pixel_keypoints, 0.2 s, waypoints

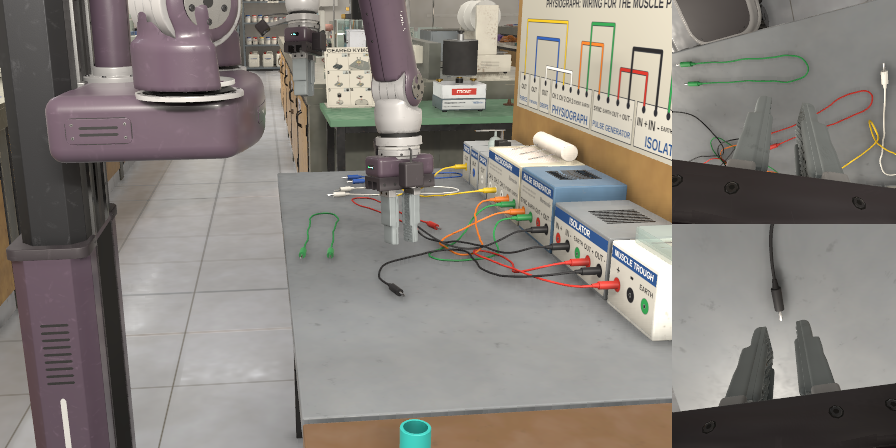R 100 16 1178, 4 99 17, 91 -10 41, 23. L -66 -279 1591, 1 100 9, 33 -9 94, 24. Base. Camera 1217, -1 -96 -28

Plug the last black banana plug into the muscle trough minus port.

R556401499544518501570513499 L466212500 B500500500
